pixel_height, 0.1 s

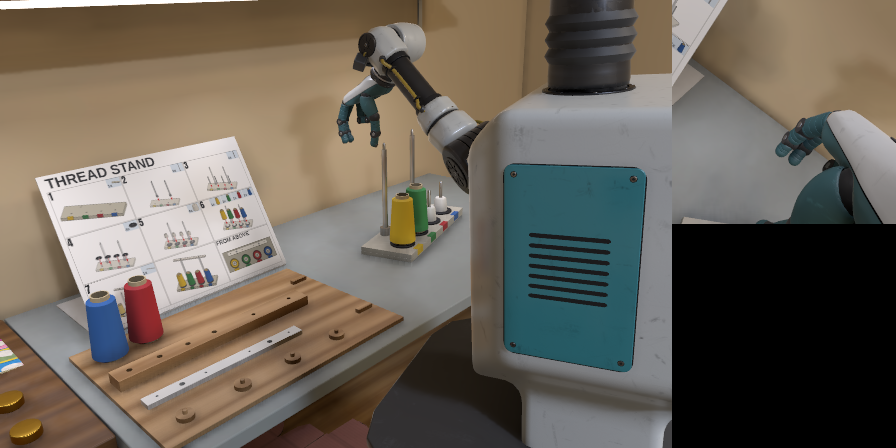R 40 268 1278, 0 100 0, -71 0 71, 60, tips 15 10 125, 24 84 125, 6 85 126, -10 40 66, -21 39 59. Base. Camera 523, -2 34 94, 100 5 0

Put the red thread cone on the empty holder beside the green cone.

R361138253500500500500t500500500i500500500m500500500r500500499l499500499 B489473536
